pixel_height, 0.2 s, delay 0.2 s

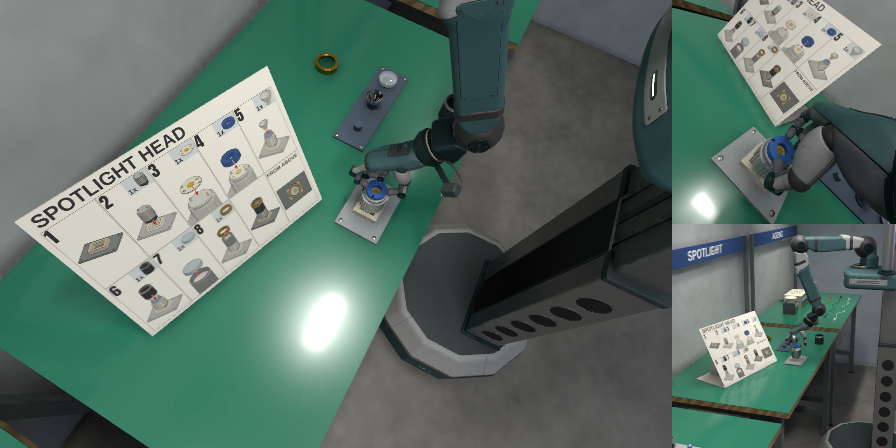R 133 674 366, -6 99 -13, -96 -2 29, 22, tips 17 20 106, 17 72 108, 6 44 68. Camera 757, 7 92 40, 100 -8 0

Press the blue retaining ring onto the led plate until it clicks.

R374192074500500500485t499503499i501494498m500501497
